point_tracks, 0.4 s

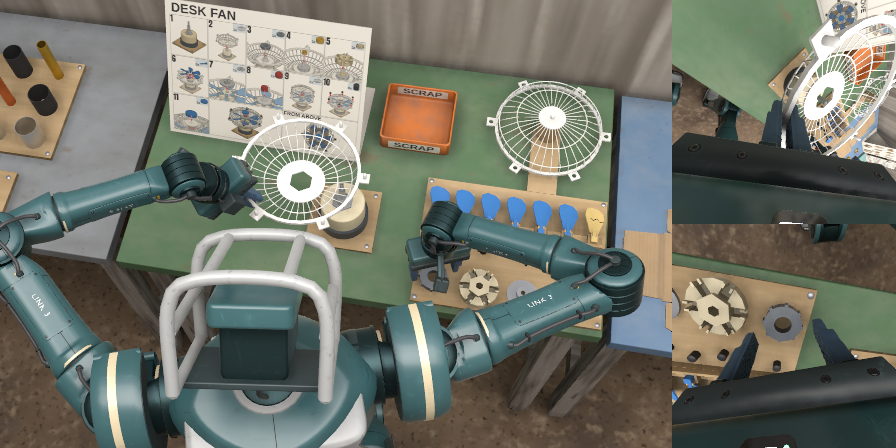R 190 88 1638, 3 43 90, -98 20 -6, 70. L -153 -47 1562, 46 15 88, 74 -61 -28, 7. Base. Camera 1574, -4 -43 -90
0: (438.0, 243.1, 1.530)
1: (455.8, 263.9, 1.641)
2: (410.6, 273.5, 1.635)
10: (214.0, 185.0, 1.457)
11: (257.3, 193.1, 1.558)
12: (246.8, 202.2, 1.565)
base: (0.000, 0.000, 0.000)

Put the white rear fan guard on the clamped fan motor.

0: (438.1, 243.2, 1.530)
1: (455.9, 264.0, 1.641)
2: (410.7, 273.6, 1.636)
10: (253.7, 184.1, 1.456)
11: (293.7, 192.7, 1.558)
12: (285.9, 199.5, 1.563)
